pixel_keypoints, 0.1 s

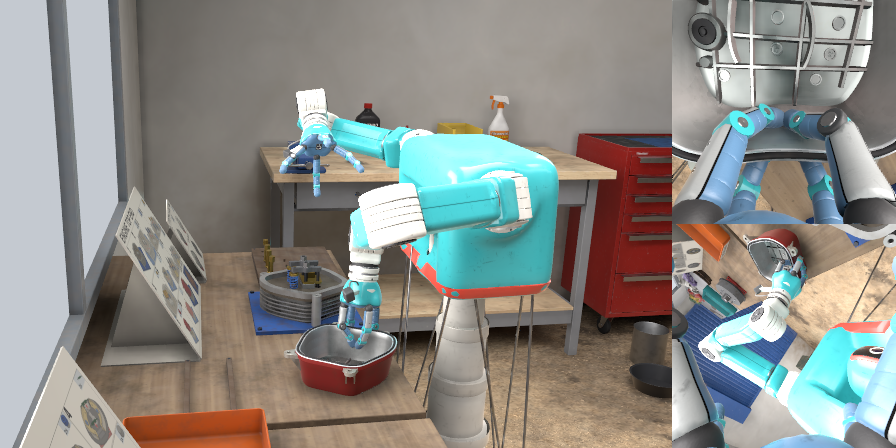R -30 -116 1640, 14 82 -55, 98 -3 21, 126, tips 0 -90 112, 89 0 112, 0 90 112, -90 0 112. L 42 237 1448, -10 99 6, -90 -6 -44, 3, tips 0 8 122, 8 0 123, 0 -9 123, -9 0 123. Base. Camera 1469, 3 -96 -26

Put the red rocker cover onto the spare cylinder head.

R480363500t500500500i500500500m500500500r500500500 L524574492515661500524661498t500474476i461500460m500538461r539500460 B500500500
